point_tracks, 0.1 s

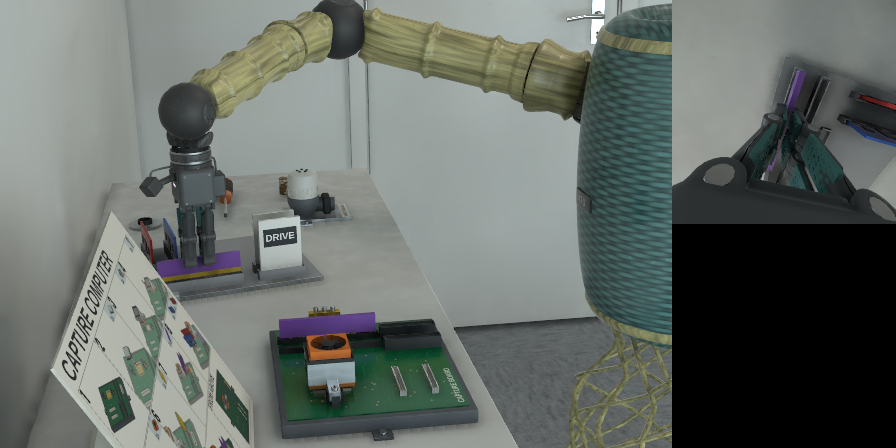R -219 48 1671, 3 95 31, -32 -28 90, 6. Camera 626, -3 -95 -31
0: (191.6, 180.2, 1.634)
1: (198.8, 255.6, 1.659)
2: (195.5, 250.6, 1.683)

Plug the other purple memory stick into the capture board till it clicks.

0: (196.8, 161.5, 1.608)
1: (203.8, 237.9, 1.635)
2: (201.3, 234.1, 1.653)
